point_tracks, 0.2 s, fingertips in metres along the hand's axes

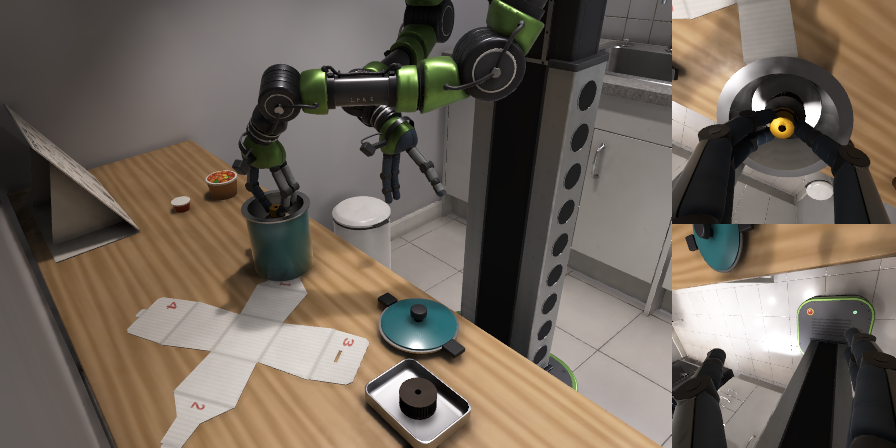R 158 -64 1041, 32 93 16, -52 3 86, 126, tips 0 -75 145, 12 73 147, -12 74 147. L -120 -36 1013, 15 87 46, -85 -13 52, 18, tips 0 18 145, 12 -18 146, -12 -17 146. Base. Camera 1440, -7 -86 -51
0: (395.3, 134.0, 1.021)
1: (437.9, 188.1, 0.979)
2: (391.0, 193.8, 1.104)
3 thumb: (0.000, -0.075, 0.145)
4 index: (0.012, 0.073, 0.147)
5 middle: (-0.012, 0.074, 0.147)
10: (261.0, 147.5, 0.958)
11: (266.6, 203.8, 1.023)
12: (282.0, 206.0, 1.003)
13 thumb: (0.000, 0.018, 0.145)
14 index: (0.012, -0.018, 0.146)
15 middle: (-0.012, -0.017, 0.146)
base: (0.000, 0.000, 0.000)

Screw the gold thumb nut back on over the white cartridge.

3 thumb: (0.000, -0.075, 0.146)
4 index: (0.012, 0.074, 0.147)
5 middle: (-0.012, 0.074, 0.146)
10: (261.3, 150.0, 0.961)
11: (269.8, 206.5, 1.022)
12: (279.0, 207.8, 1.010)
13 thumb: (0.000, 0.007, 0.141)
14 index: (0.012, -0.009, 0.144)
15 middle: (-0.012, -0.008, 0.143)
